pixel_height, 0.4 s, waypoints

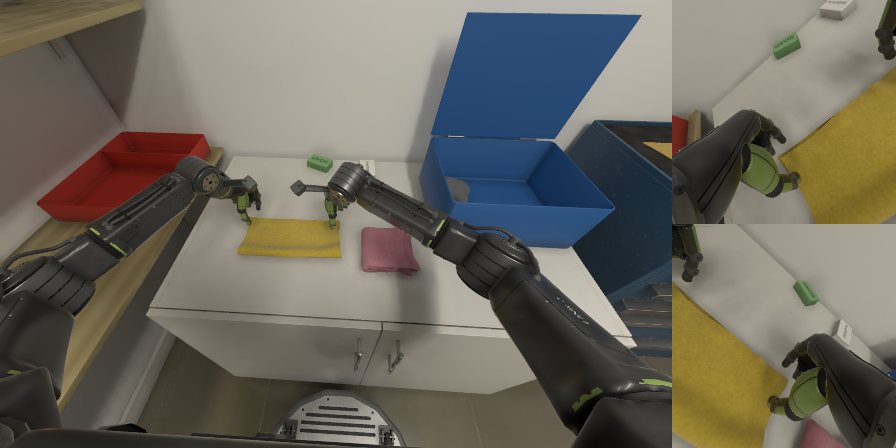R -15 529 486, -7 100 -7, -11 6 99, 30, tips 14 16 124, 15 78 125, 7 43 74, -10 41 66, -21 39 60. L -238 531 503, 7 99 -9, -20 -8 -98, 30, tips 14 -16 124, 15 -78 125, 6 -44 74, -10 -40 66, -22 -39 59. Base. Head 3 49. Camera 581, 0 75 66, 100 0 0

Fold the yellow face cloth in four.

R334214079508500500509t500493500i500507500r500500500l501500500 L251209066504505501510t501507500i500493500m500500500r500500500l500499499 B500500500 E500500
